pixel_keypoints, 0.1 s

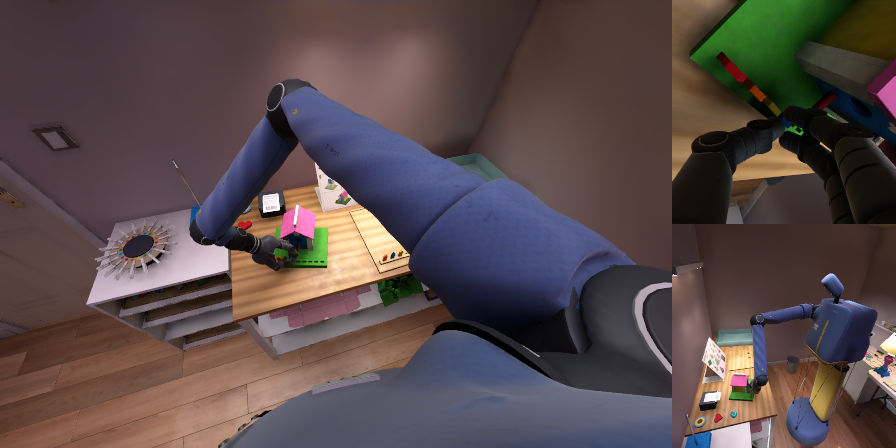R -184 139 983, 52 35 78, 53 -84 2, 0, tips 0 -10 176, 15 9 178, -15 5 176. Base. Head -22 50. Camera 908, 0 -64 -77

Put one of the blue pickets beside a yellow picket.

R432538501452553501455547501t500498500i500502500m500502500 B500500500
